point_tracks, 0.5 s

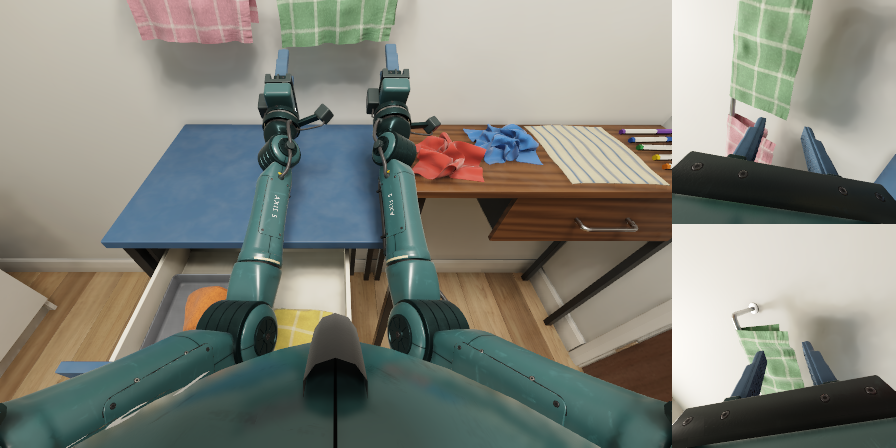R 105 -323 563, 1 -94 33, -1 33 94, 50. L -102 -318 572, 0 -94 34, 1 34 94, 50. Base. Head 0 48. Camera 590, 0 -67 -74
0: (390.1, 111.5, 0.524)
1: (390.2, 47.2, 0.530)
2: (383.8, 77.6, 0.596)
10: (281.5, 115.6, 0.531)
11: (288.2, 82.3, 0.605)
12: (282.0, 52.8, 0.539)
base: (0.000, 0.000, 0.000)
head: (-0.002, 0.838)

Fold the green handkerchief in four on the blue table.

0: (387.7, 98.5, 0.534)
1: (388.2, 32.9, 0.533)
2: (381.8, 63.2, 0.601)
10: (282.4, 103.9, 0.544)
11: (288.4, 69.4, 0.612)
12: (282.2, 40.3, 0.545)
head: (-0.002, 0.837)
